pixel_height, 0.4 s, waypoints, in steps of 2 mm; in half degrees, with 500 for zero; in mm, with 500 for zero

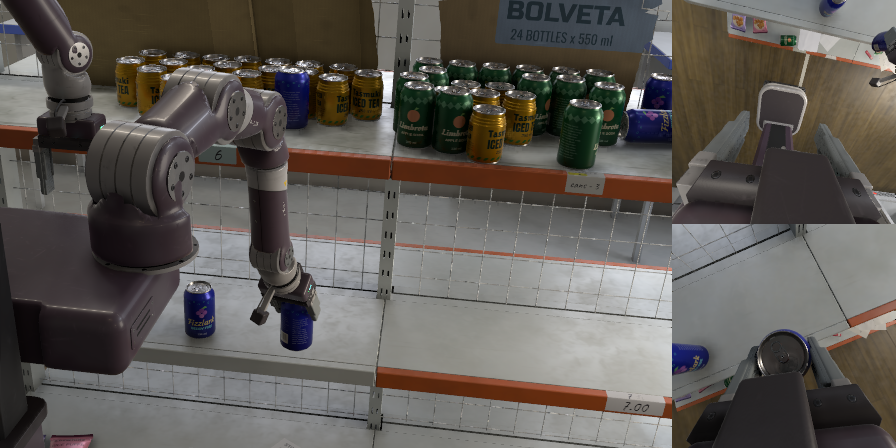R -42 808 1351, 20 82 54, 94 -1 -34, 65. L -399 499 1189, 0 100 0, 99 0 -12, 94. Camera 1472, 2 42 91, 100 -4 0

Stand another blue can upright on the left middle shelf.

R302303316500497500495 L077187486
